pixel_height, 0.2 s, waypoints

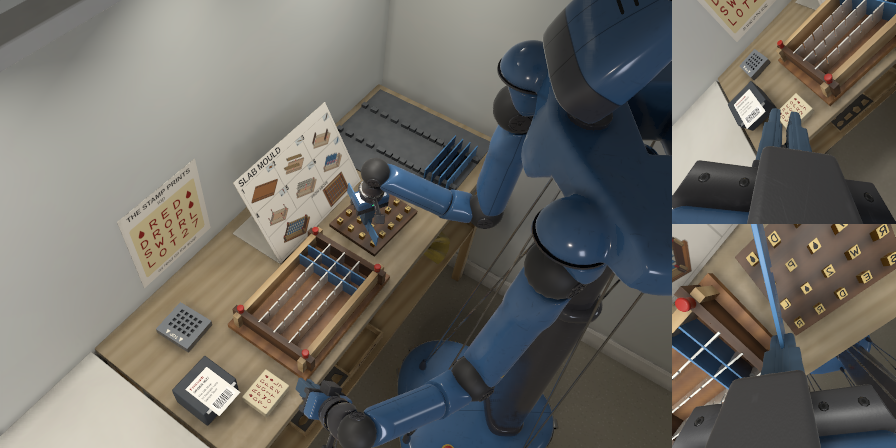R 111 1434 1145, -5 99 11, 92 0 40, 3. L -47 1329 584, -48 57 67, 83 55 12, 10. Base. Camera 1580, 1 79 62, 100 -2 0

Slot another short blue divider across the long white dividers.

R356230146500485500497 L304386251 B500500500
